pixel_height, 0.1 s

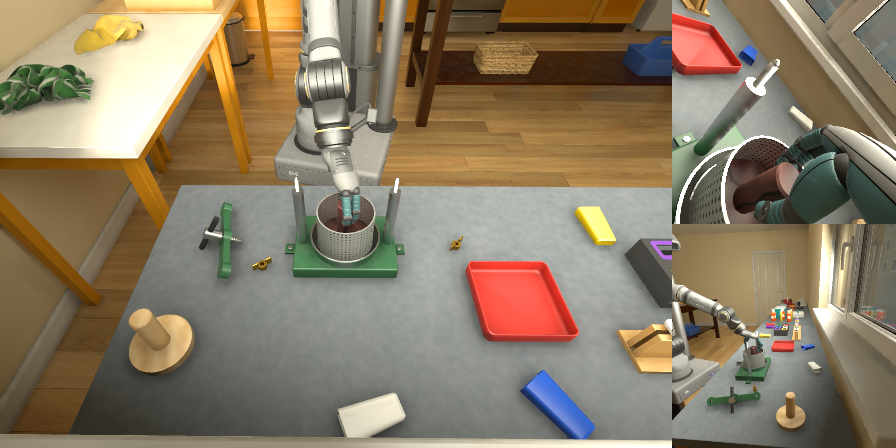R 19 456 447, 0 100 0, 19 0 -98, 37, tips 13 14 104, 18 63 105, 4 64 105. Base. Camera 576, 0 74 67, 100 0 0

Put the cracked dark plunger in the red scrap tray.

R346208118500500500492t500504500i500495500m500495500 B500500500
